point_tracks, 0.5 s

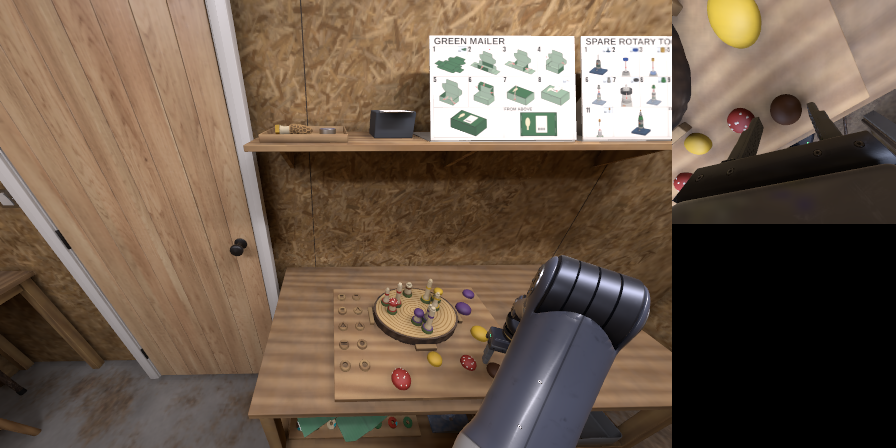R 495 420 678, -1 88 48, 95 16 -28, 66. Base. Camera 760, 0 -87 -49
0: (514.5, 337.0, 0.620)
1: (482.8, 357.3, 0.690)
2: (515.4, 366.8, 0.666)
base: (0.000, 0.000, 0.000)

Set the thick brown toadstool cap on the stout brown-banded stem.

0: (511.7, 344.2, 0.630)
1: (480.7, 363.5, 0.700)
2: (512.7, 373.0, 0.676)
